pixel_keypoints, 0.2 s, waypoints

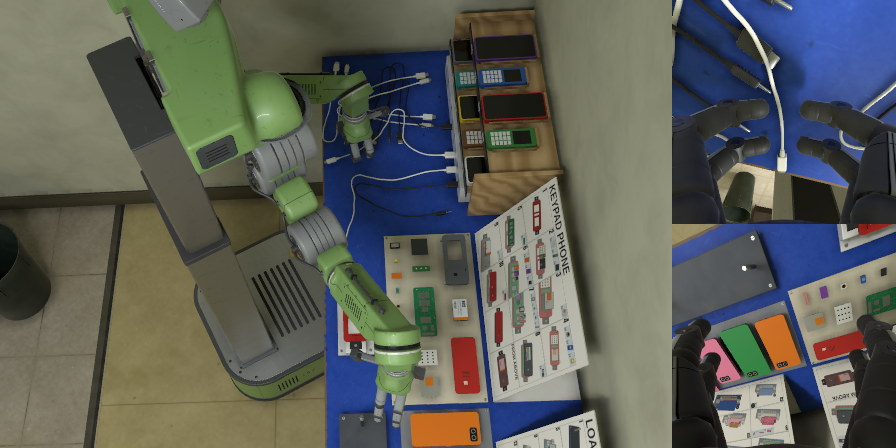R 122 322 1542, 7 46 88, 29 -86 43, 126, tips 18 -74 147, 18 74 147, -18 74 147, -18 -74 147. L 56 -199 2026, 6 46 89, 32 83 -46, 24, tips 18 20 130, 18 -20 131, -18 -20 130, -18 20 131. Base. Camera 2527, -6 -46 -88

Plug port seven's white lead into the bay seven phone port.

R560711500550791500568688500i500500500m500500500r500500500 L518347500522394501517378499i500500500m500500500r500500500
